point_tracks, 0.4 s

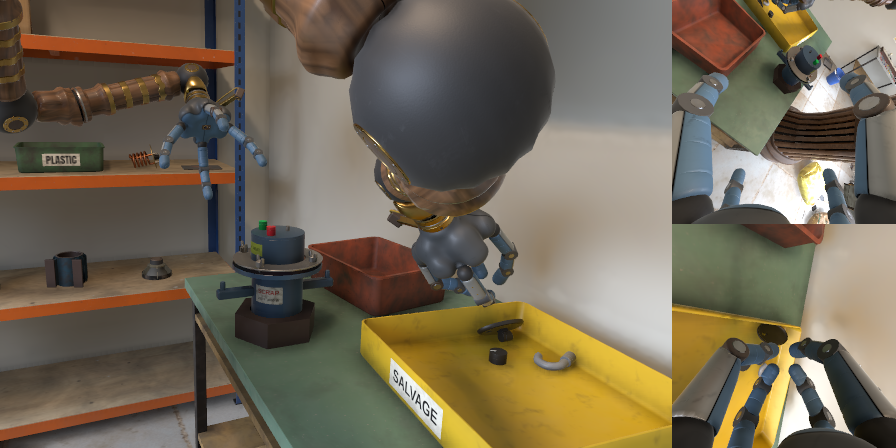R 244 96 876, 54 59 60, 84 -42 -35, 28, tips 0 -24 179, 24 0 179, 0 24 179, -24 0 179. L -273 -142 1189, 33 79 -52, 32 -61 -72, 195, tips 0 110 179, 110 0 179, 0 -110 179, -110 0 179. Base. Camera 401, 4 -97 -22
0: (452.8, 239.8, 0.804)
1: (468.8, 286.4, 0.884)
2: (495.7, 275.5, 0.868)
3: (0.000, -0.024, 0.179)
4: (0.024, 0.000, 0.179)
5: (0.000, 0.024, 0.179)
6: (-0.024, 0.000, 0.179)
10: (203.6, 123.2, 1.251)
11: (222.2, 124.6, 1.111)
12: (207.0, 191.3, 1.267)
13: (0.000, 0.110, 0.179)
14: (0.110, 0.000, 0.179)
15: (0.000, -0.110, 0.179)
16: (-0.110, 0.000, 0.179)
base: (0.000, 0.000, 0.000)

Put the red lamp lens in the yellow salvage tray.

0: (404.2, 198.4, 0.813)
1: (416.2, 259.2, 0.880)
2: (443.6, 251.2, 0.866)
10: (203.5, 123.3, 1.252)
11: (222.1, 124.6, 1.111)
12: (206.9, 191.3, 1.267)
